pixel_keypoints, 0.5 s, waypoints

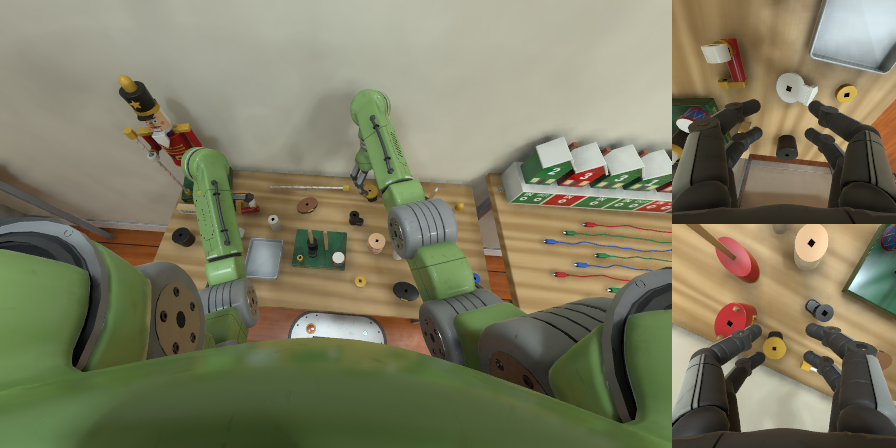R 115 -123 781, 14 56 82, -92 38 -10, 48, tips 19 -32 147, 18 32 147, -18 32 147, -18 -32 147. L -340 -17 775, -21 44 87, 10 90 -43, 53, tips 19 35 147, 18 -34 146, -18 -34 147, -18 34 147. Base. Camera 802, 0 -43 -90

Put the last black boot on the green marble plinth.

R508421587522458568503472558t500499500i500500500m500500500r500500500 L382460501389508498391473503t500500500i500500500m500500500r500500500 B500500500
